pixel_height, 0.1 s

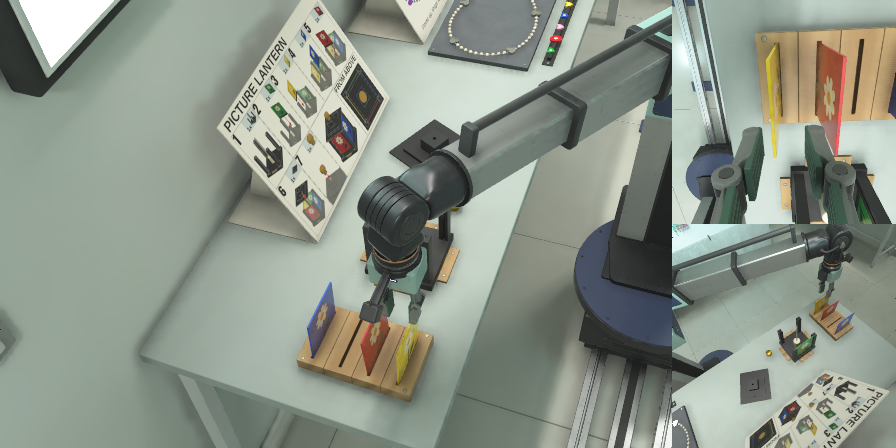R -14 1023 690, 0 100 0, -92 0 39, 30. Camera 1186, -8 76 64, 99 11 0

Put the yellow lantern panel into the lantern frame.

R403315152499500500500
